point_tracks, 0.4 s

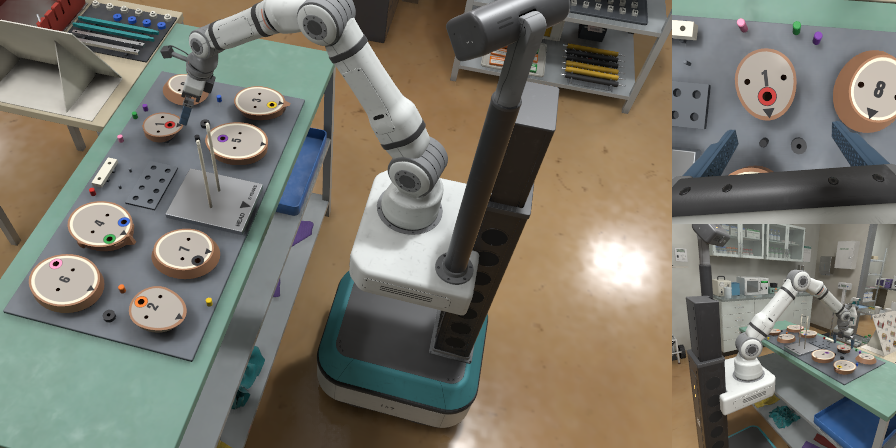R -392 -317 1728, -37 55 75, 7 -79 61, 110. Base. Camera 1293, 3 -61 -79
0: (197.4, 71.4, 1.638)
1: (182.5, 120.8, 1.688)
2: (192.8, 87.8, 1.768)
base: (0.000, 0.000, 0.000)

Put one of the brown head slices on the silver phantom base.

0: (171.9, 81.0, 1.640)
1: (156.0, 129.7, 1.688)
2: (166.4, 96.1, 1.767)
base: (0.000, 0.000, -0.001)
